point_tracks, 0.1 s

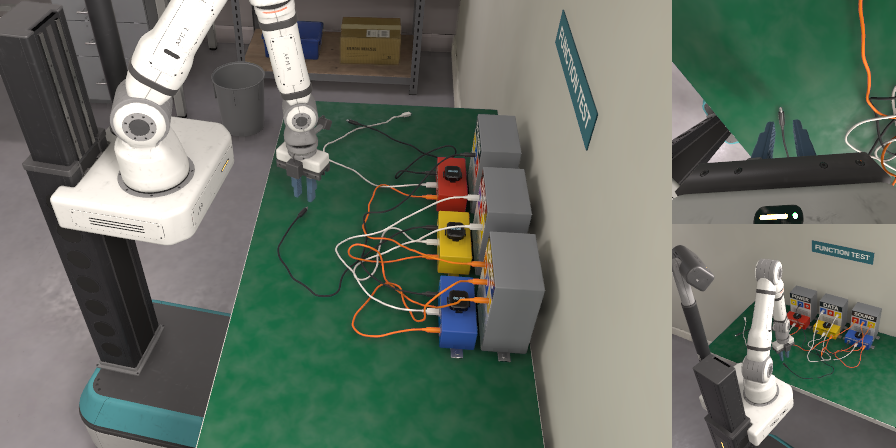R -72 -70 1591, 1 74 68, 87 32 -37, 25. Base. Camera 1090, 0 -73 -68
0: (301.5, 150.5, 1.510)
1: (295.4, 189.5, 1.599)
2: (312.3, 195.5, 1.583)
base: (0.000, 0.000, 0.000)

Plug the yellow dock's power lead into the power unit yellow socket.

0: (301.2, 152.6, 1.513)
1: (294.7, 191.3, 1.602)
2: (311.5, 197.6, 1.586)
